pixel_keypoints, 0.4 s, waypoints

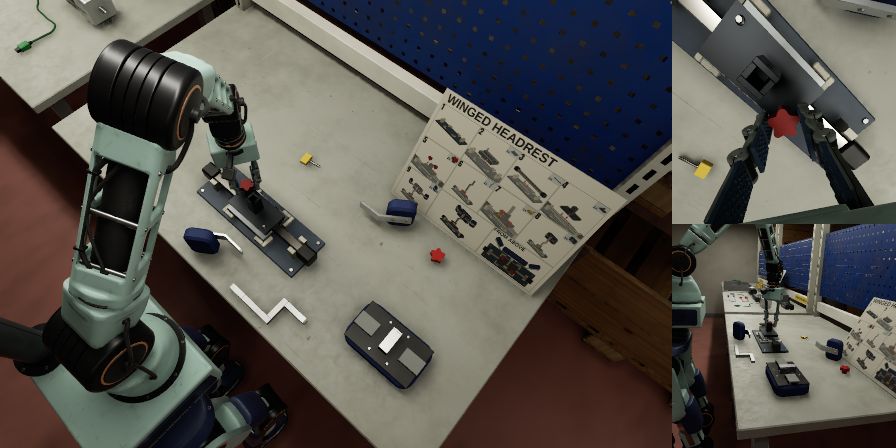R -218 -97 1043, -2 44 90, -96 25 -14, 33. Base. Camera 1830, 0 -44 -90

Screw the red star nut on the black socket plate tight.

R401394501421445493399431510 B500500500
